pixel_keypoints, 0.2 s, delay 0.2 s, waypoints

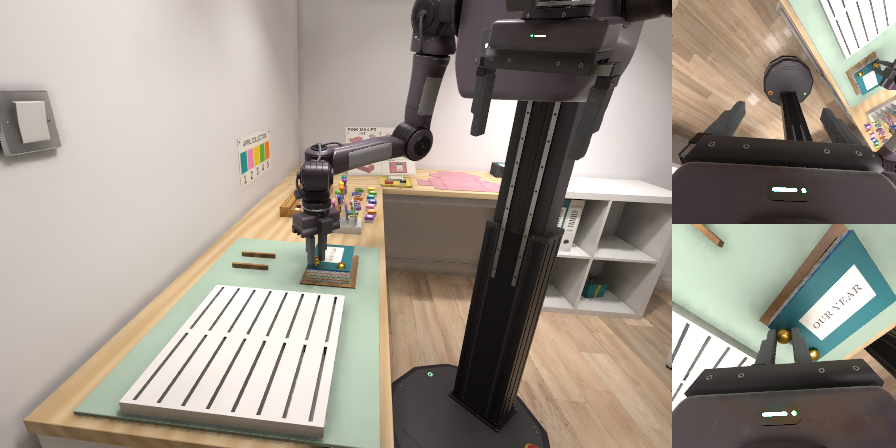R -50 84 860, -3 93 36, 78 -21 59, 21. L 227 -107 411, 3 86 52, -61 -39 69, 110. Base. Camera 465, 3 -93 -36

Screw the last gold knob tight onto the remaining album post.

R480485505477553512483550497 L715194500 B500500500
